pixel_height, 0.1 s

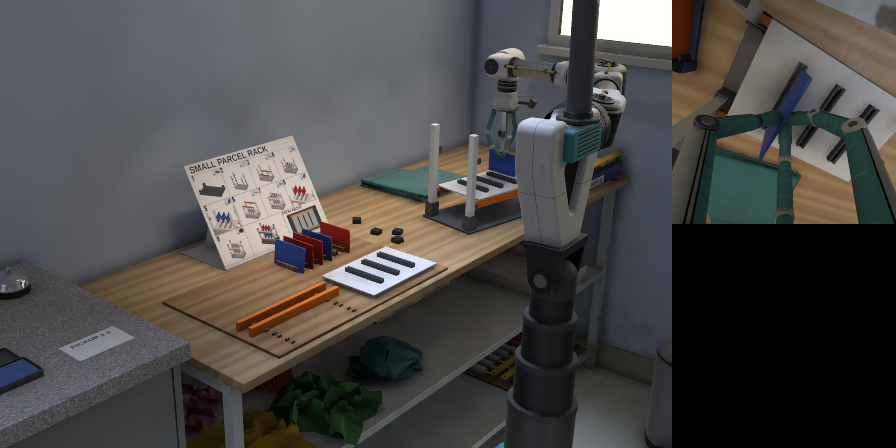R 518 762 2610, -1 100 0, -79 0 -61, 0, tips 0 -8 199, 5 4 199, -4 4 199. Base. Camera 945, 0 36 93, 100 0 0

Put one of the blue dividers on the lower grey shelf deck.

R501156176500500500504t500512496i485492493m513491494 B500500500
